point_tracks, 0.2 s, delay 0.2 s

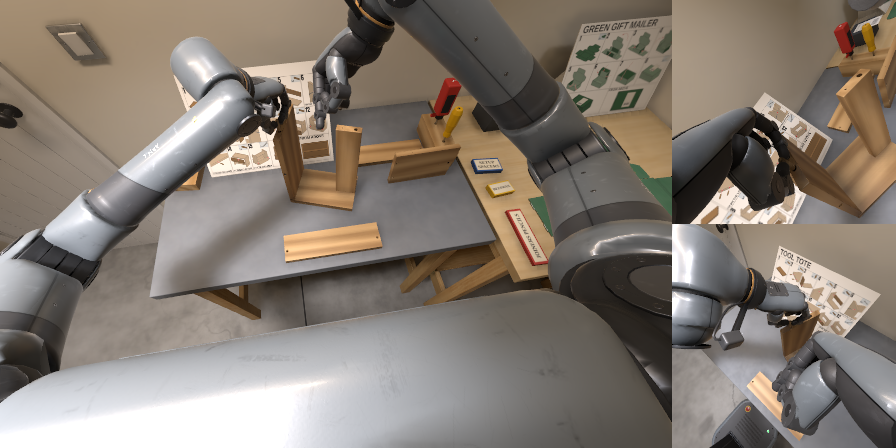R -20 -175 436, -18 90 41, -45 -44 78, 0, tips 23 43 81, 23 47 124, 6 44 75, -13 40 67. L -134 -229 584, 1 38 93, -35 87 -35, 0, tips 17 -35 107, 24 -53 109, 6 -45 63, -14 -43 57. Base. Head -9 62. Camera 698, 0 -46 -89
0: (335.9, 37.1, 0.387)
1: (325.6, 121.5, 0.428)
2: (320.8, 120.0, 0.444)
3: (0.023, 0.043, 0.081)
4: (0.023, 0.047, 0.124)
5: (0.006, 0.044, 0.075)
6: (-0.013, 0.040, 0.067)
10: (262.1, 75.0, 0.473)
11: (274.4, 126.2, 0.581)
12: (278.2, 119.8, 0.588)
13: (0.017, -0.035, 0.107)
14: (0.024, -0.053, 0.109)
15: (0.006, -0.045, 0.063)
16: (-0.014, -0.043, 0.057)
base: (0.000, 0.000, 0.000)
head: (-0.159, 1.089)

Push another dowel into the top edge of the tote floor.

0: (335.8, 37.2, 0.388)
1: (325.5, 121.5, 0.428)
2: (320.7, 120.0, 0.444)
3: (0.024, 0.044, 0.080)
4: (0.023, 0.048, 0.124)
10: (263.1, 77.4, 0.480)
11: (275.1, 127.5, 0.588)
12: (278.8, 121.2, 0.595)
13: (0.019, -0.038, 0.106)
14: (0.024, -0.048, 0.106)
16: (-0.013, -0.043, 0.056)
